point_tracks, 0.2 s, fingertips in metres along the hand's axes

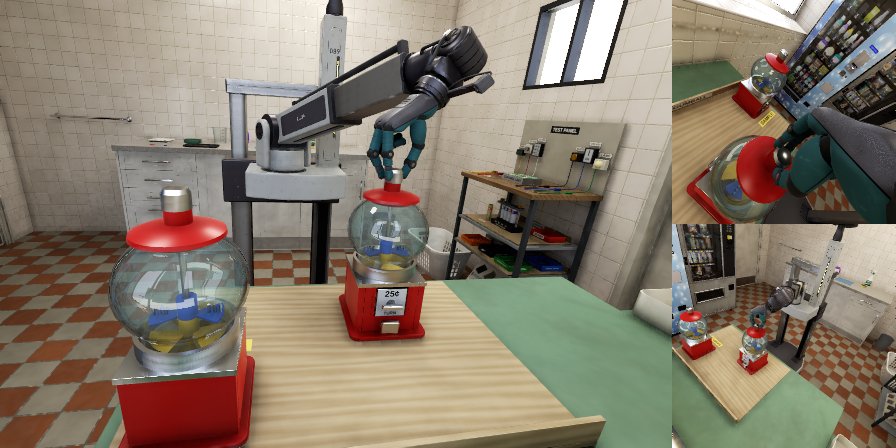R 106 -93 580, -6 95 31, -95 5 -32, 24, tips 9 28 122, 26 66 123, 7 69 124, -8 29 65, -17 31 57. Base. Camera 401, 6 -95 -32
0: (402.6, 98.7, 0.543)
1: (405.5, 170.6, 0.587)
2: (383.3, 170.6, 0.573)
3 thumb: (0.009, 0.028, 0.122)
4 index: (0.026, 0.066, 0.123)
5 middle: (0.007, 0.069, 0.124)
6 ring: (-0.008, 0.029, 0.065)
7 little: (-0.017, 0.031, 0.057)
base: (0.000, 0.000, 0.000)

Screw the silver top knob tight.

0: (402.3, 98.4, 0.543)
1: (405.5, 170.3, 0.588)
2: (382.8, 170.2, 0.574)
3 thumb: (0.008, 0.028, 0.121)
4 index: (0.025, 0.067, 0.123)
5 middle: (0.007, 0.070, 0.123)
